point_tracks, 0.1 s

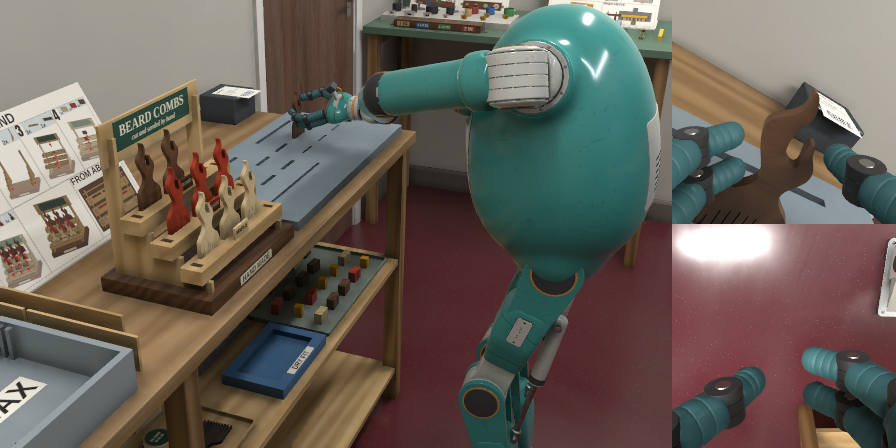R 557 135 2260, -1 89 45, -38 41 -83, 21, tips 0 -20 146, 12 18 146, -12 18 146. L -91 -295 2084, -89 -9 45, 34 -79 52, 45, tips 0 32 145, 12 -31 146, -12 -30 147. Base. Camera 1586, -1 -90 -43
0: (544.5, 233.3, 2.206)
1: (540.4, 268.9, 2.277)
2: (537.8, 275.9, 2.243)
3: (0.000, -0.020, 0.146)
4: (0.012, 0.018, 0.146)
5: (-0.012, 0.018, 0.146)
10: (341.3, 107.0, 2.029)
11: (303.6, 96.6, 2.101)
12: (294.0, 115.1, 2.067)
13: (0.000, 0.032, 0.145)
14: (0.012, -0.031, 0.146)
15: (-0.012, -0.030, 0.147)
base: (0.000, 0.000, 0.000)

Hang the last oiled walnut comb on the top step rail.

0: (544.4, 233.3, 2.206)
1: (540.4, 268.9, 2.277)
2: (537.7, 275.9, 2.243)
10: (341.4, 106.9, 2.029)
11: (303.3, 97.3, 2.099)
12: (294.6, 114.3, 2.068)
13: (0.000, 0.028, 0.145)
14: (0.012, -0.027, 0.146)
15: (-0.012, -0.025, 0.146)
